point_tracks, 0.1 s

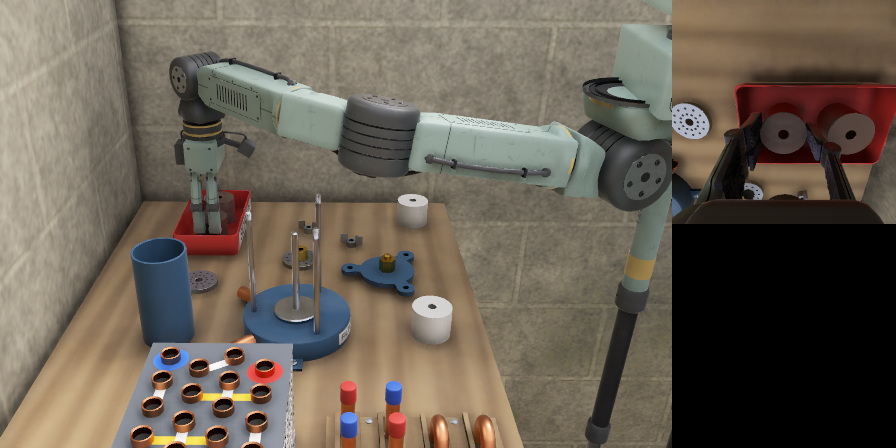R -219 -15 1191, 0 89 45, 1 -45 89, 54. Base. Camera 568, 0 -89 -45
0: (203.8, 149.4, 1.136)
1: (205.6, 223.8, 1.157)
2: (213.2, 205.0, 1.224)
base: (0.000, 0.000, 0.000)

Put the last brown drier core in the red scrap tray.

0: (203.7, 149.4, 1.136)
1: (205.1, 225.2, 1.153)
2: (213.7, 203.8, 1.228)
